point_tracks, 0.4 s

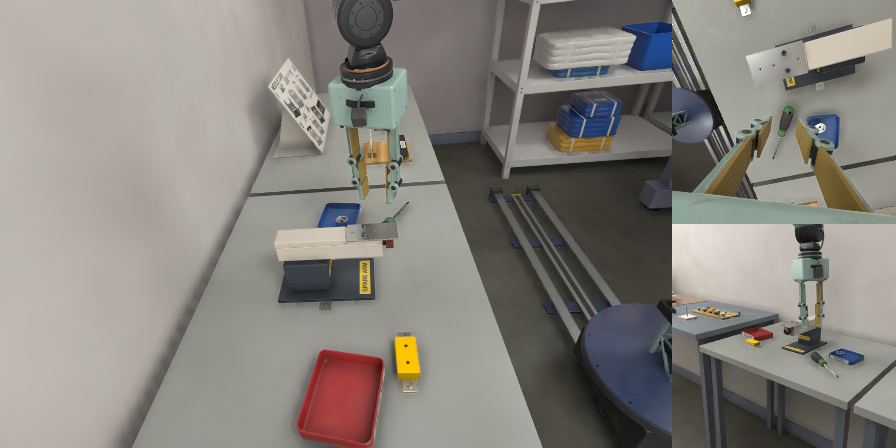R 88 -76 791, 15 74 66, -90 -18 40, 49. Camera 570, -11 -80 -58
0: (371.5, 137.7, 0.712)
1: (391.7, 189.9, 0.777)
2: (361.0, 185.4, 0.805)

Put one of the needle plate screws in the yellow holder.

0: (360.8, 140.3, 0.633)
1: (375.3, 198.5, 0.702)
2: (354.9, 198.5, 0.709)
